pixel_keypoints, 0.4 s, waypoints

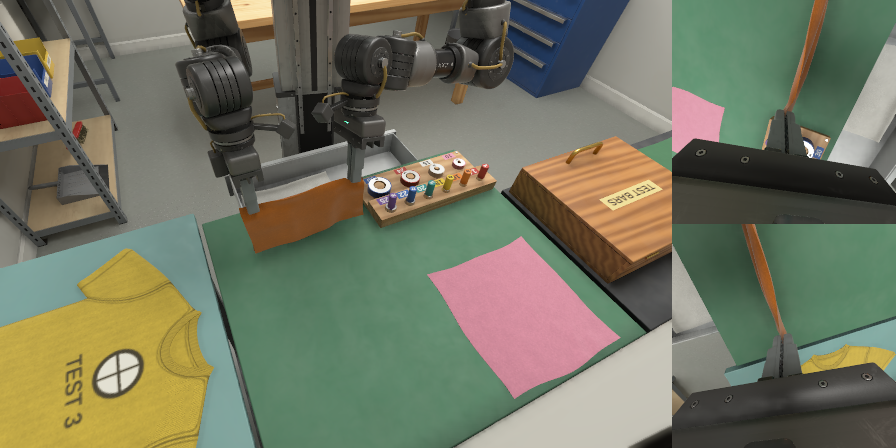R -152 -34 636, 7 78 62, 42 54 -73, 2. L 36 -97 696, -4 85 53, -45 -49 75, 2. Base. Camera 1406, 2 -65 -76

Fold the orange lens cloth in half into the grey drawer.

R398353563412436561415446558 L514312559507397557513404552 B500500500
